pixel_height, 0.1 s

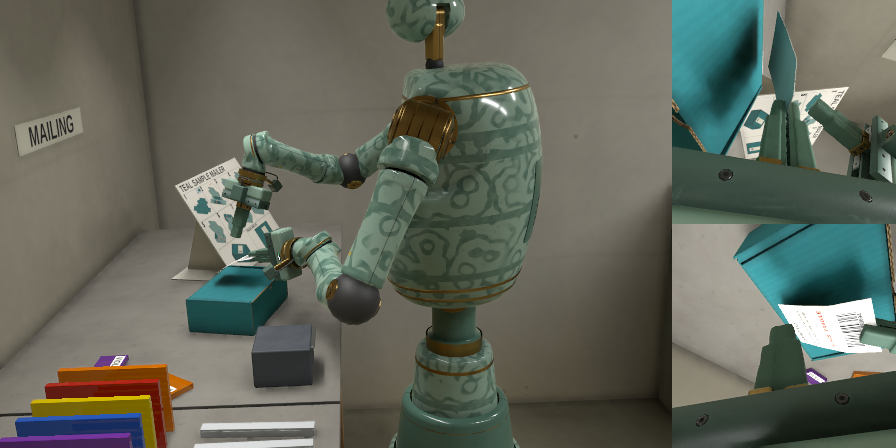R -262 454 1643, -32 93 -18, 84 19 -51, 0. L -212 491 1568, -75 21 63, -17 -98 13, 0. Base. Camera 634, -1 26 97, 100 5 0

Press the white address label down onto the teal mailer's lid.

R235232179 L255257138500500500499 B500500500
